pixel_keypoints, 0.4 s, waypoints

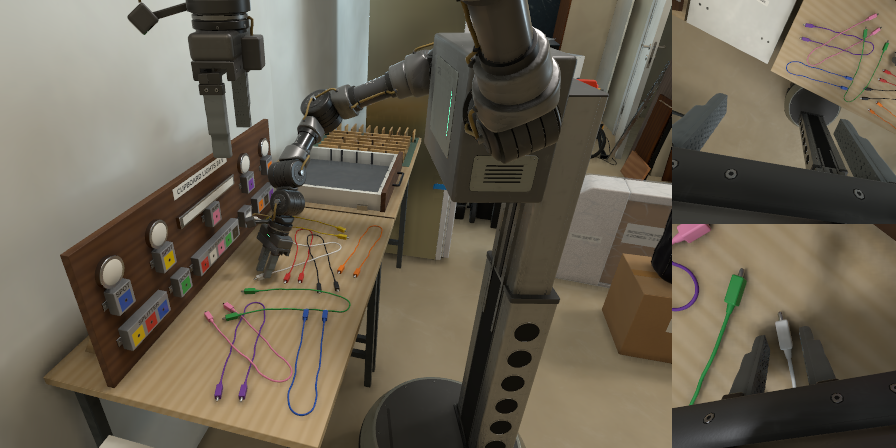R -204 131 1257, -35 91 22, -58 -39 71, 32. L -131 -118 565, 0 87 49, 2 -49 87, 110. Base. Camera 1572, 0 -87 -49

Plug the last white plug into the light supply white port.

R440515502 L386208500 B500500500
